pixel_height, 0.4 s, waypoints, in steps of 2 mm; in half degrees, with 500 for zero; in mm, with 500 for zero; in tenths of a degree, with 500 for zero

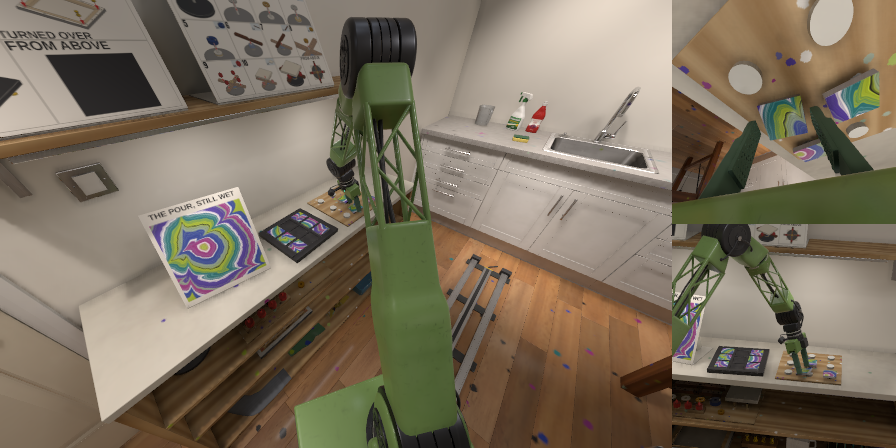R 88 599 873, 28 95 15, -49 0 87, 66. Base. Camera 1482, 0 63 78, 100 0 0

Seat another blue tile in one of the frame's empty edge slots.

R354206437 B500500500
